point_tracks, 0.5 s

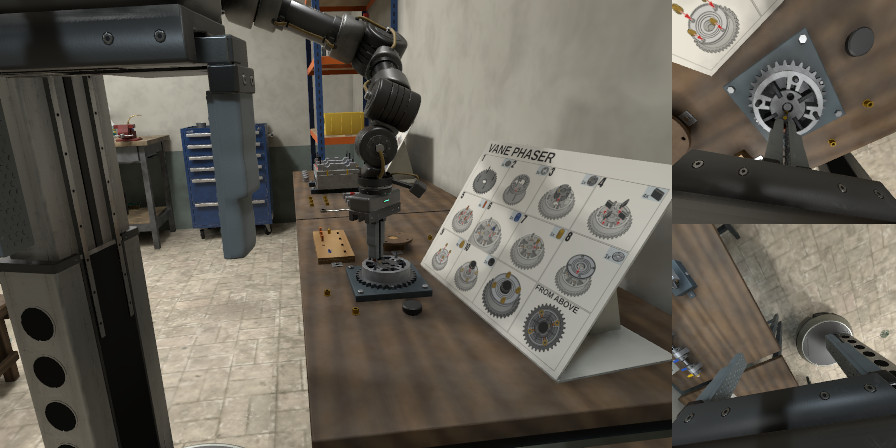R -107 2 209, 3 96 28, -99 0 10, 110. L 79 55 847, 3 96 27, -63 23 -74, 4. Base. Camera 352, -3 -96 -27
0: (68.1, -50.0, 0.175)
1: (246.6, 228.1, 0.202)
2: (-2.7, 228.0, 0.215)
10: (374.6, 191.3, 0.814)
11: (371.3, 252.1, 0.838)
12: (378.2, 248.7, 0.856)
base: (0.000, 0.000, 0.000)

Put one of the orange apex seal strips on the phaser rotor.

0: (68.7, -50.1, 0.175)
1: (247.1, 227.9, 0.202)
2: (-2.2, 227.8, 0.216)
10: (374.6, 193.8, 0.816)
11: (369.9, 255.2, 0.836)
12: (379.5, 250.3, 0.861)
base: (0.000, 0.000, -0.001)
